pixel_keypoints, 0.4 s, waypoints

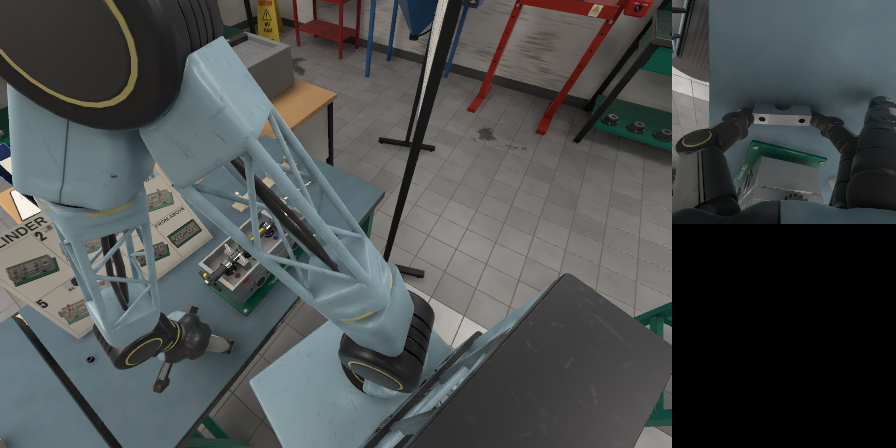R -321 293 725, 6 41 91, -97 -19 15, 73, tips 0 -52 176, 30 114 166, 0 44 177, -30 114 166. Base. Camera 779, 0 -61 -79

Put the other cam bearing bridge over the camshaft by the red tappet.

R341636440384652448356637450t500513499i500489507m500482495r500496503
